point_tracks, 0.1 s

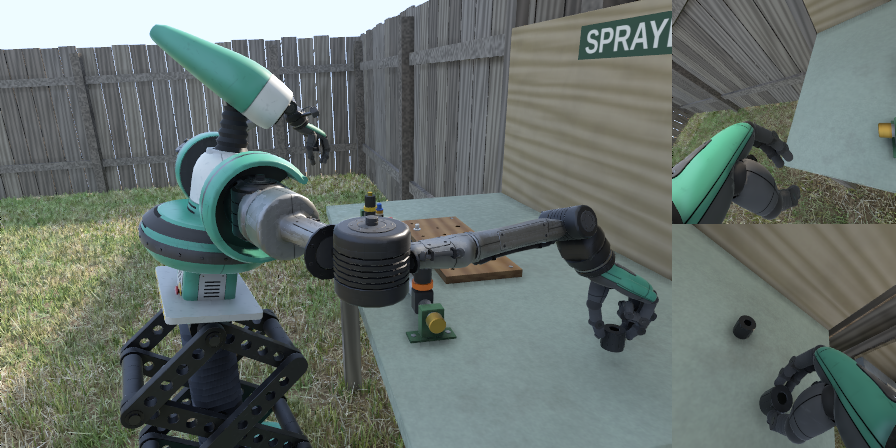R 462 175 760, 6 95 30, 100 -6 -2, 28, tips 15 23 124, 23 66 126, 6 66 125, -9 40 60, -21 40 54. L -61 -218 1567, 5 95 30, -68 25 -69, 30, tips 15 -24 124, 24 -69 126, 6 -69 126, -10 -40 66, -22 -39 60. Base. Camera 485, -5 -95 -31
0: (623.2, 261.4, 0.724)
1: (599.5, 329.4, 0.760)
2: (628.5, 327.8, 0.760)
3: (0.015, 0.023, 0.124)
4: (0.023, 0.066, 0.126)
5: (0.006, 0.066, 0.125)
6: (-0.009, 0.040, 0.060)
7: (-0.021, 0.040, 0.054)
10: (315.0, 123.5, 1.531)
11: (311.9, 160.4, 1.550)
12: (322.2, 158.1, 1.584)
13: (0.015, -0.024, 0.124)
14: (0.024, -0.069, 0.126)
15: (0.006, -0.069, 0.126)
16: (-0.010, -0.040, 0.066)
17: (-0.022, -0.039, 0.060)
base: (0.000, 0.000, 0.000)

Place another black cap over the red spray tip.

0: (599.8, 234.6, 0.744)
1: (582.2, 302.1, 0.779)
2: (601.6, 300.7, 0.779)
3: (0.016, 0.034, 0.122)
4: (0.023, 0.060, 0.124)
5: (0.006, 0.061, 0.123)
6: (-0.010, 0.041, 0.058)
7: (-0.021, 0.040, 0.053)
10: (314.9, 123.5, 1.531)
11: (311.9, 160.4, 1.550)
12: (322.2, 158.1, 1.584)
13: (0.015, -0.025, 0.124)
17: (-0.021, -0.039, 0.060)
